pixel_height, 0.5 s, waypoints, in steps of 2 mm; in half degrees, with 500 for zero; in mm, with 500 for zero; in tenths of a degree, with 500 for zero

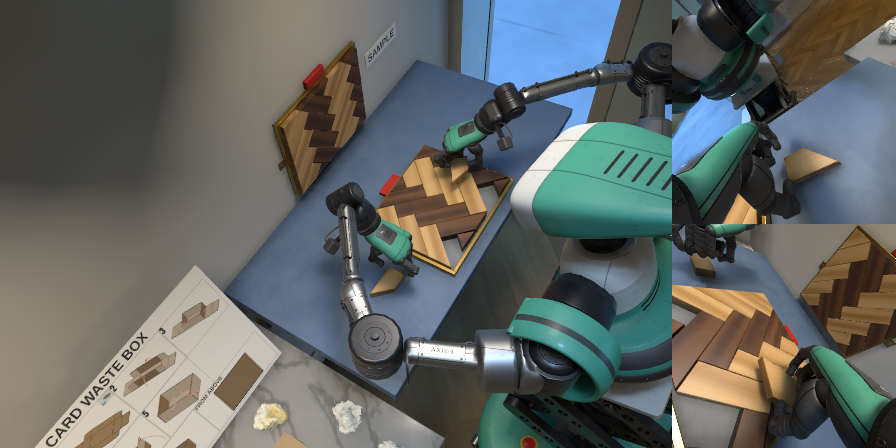R 143 1136 953, 0 100 0, -100 0 4, 23, tips 16 21 107, 17 72 107, 6 45 63, -10 43 56, -22 42 51. L -34 1153 685, 0 100 0, -88 0 48, 29, tips 16 -16 107, 16 -77 107, 6 -44 74, -10 -40 66, -21 -39 60. Base. Camera 1990, -12 81 58, 99 14 0

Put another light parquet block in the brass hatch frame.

R451212427500483500485t501517494i503483493m500500500r500500500l500500500 L388276416499512501499t500500500i500500500m500500499r500500500l500500499 B500500500
